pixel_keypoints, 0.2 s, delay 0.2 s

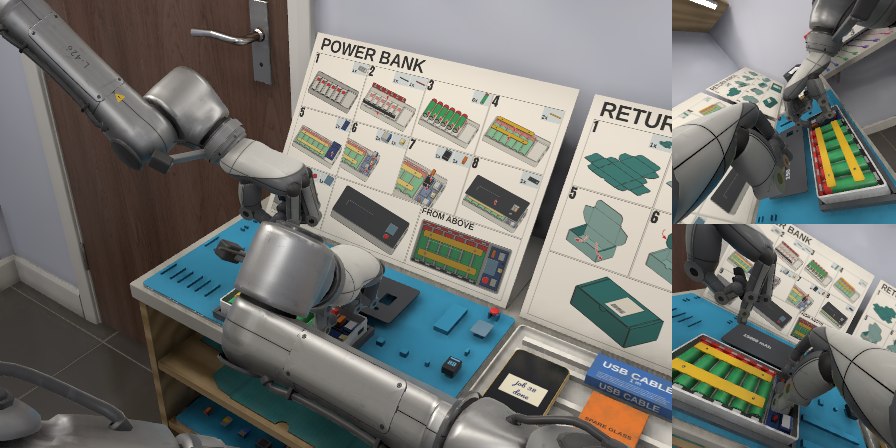R 3 113 886, -1 69 72, 62 -56 55, 6, tips 17 35 123, 18 68 125, 7 48 70, -11 46 62. L -57 25 941, 25 87 43, -90 5 43, 0, tips 22 -47 87, 19 -51 134, 6 -47 80, -11 -43 72. Base. Camera 604, 0 -85 -53

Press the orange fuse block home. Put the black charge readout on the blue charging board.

R522522475512631477523614475t500501499i500497499m500500508r500498507 L443433455474558450488554448t500500500i500499500m500500500r500500500 B500500500
